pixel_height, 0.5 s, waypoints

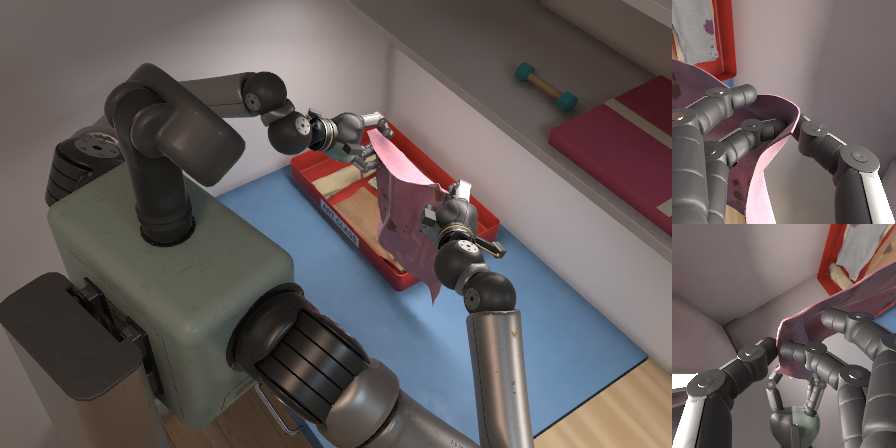R 209 964 978, 7 32 95, -39 88 -26, 0, tips 0 -13 146, 23 38 147, 0 5 142, -23 38 147. L 96 968 1143, 73 47 49, 39 -88 26, 0, tips 0 11 146, 23 -30 147, 0 -4 139, -23 -30 147. Base. Camera 1349, 0 73 69, 100 -1 0

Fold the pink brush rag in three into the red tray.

R453181388499505498500t500504499i500500500m500493497r500500500 L385124380499501500500t500497498i500500500m500507496r500500500 B500500500
